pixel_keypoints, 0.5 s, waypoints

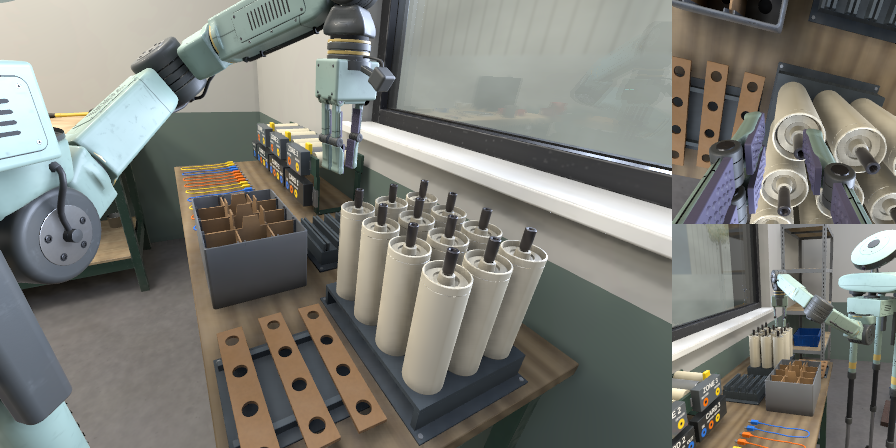R 11 -110 532, -5 90 44, 77 -25 59, 28. Base. Camera 403, 5 -90 -44

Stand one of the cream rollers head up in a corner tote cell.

R528301490509419499534415485 B500500500
